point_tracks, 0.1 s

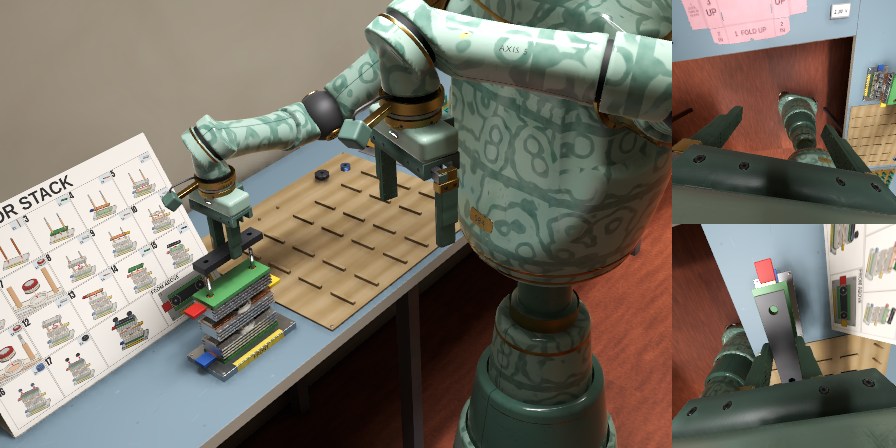R -191 41 1554, 8 83 55, -75 -31 59, 32. L 92 -15 1013, 8 84 54, -47 -45 76, 110. Base. Camera 1068, -8 -84 -54
0: (216.3, 188.2, 1.488)
1: (236.7, 251.2, 1.539)
2: (216.9, 241.5, 1.569)
10: (411.2, 115.7, 0.948)
11: (385.5, 186.5, 1.062)
12: (447.0, 235.7, 0.963)
base: (0.000, 0.000, 0.000)

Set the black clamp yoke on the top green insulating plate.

0: (216.1, 191.3, 1.481)
1: (234.0, 253.8, 1.535)
2: (217.9, 245.9, 1.559)
10: (411.8, 115.3, 0.948)
11: (385.9, 186.0, 1.062)
12: (447.5, 235.3, 0.963)
